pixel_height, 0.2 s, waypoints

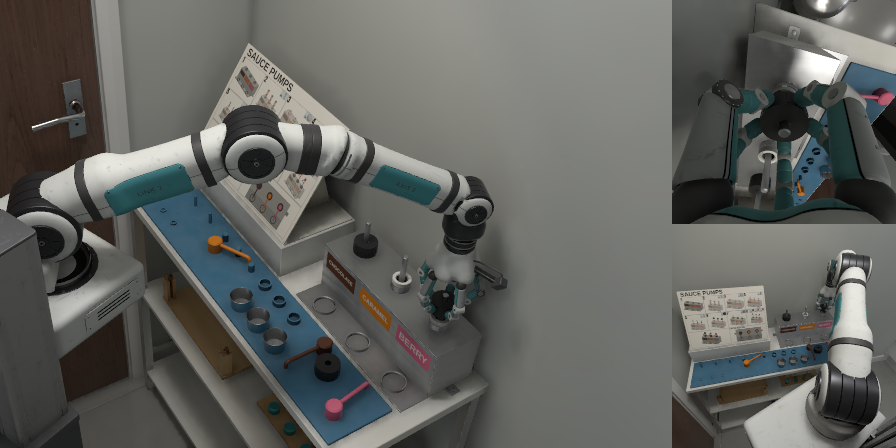R 317 1139 1152, 0 100 0, -100 0 8, 46, tips 0 -31 146, 29 -10 146, 19 25 146, -18 25 146, -29 -10 145. Base. Camera 1330, 6 64 77, 100 -9 0

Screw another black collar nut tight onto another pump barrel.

R441311162500501499486t500515494i480508491m488482491r513482490l520507491
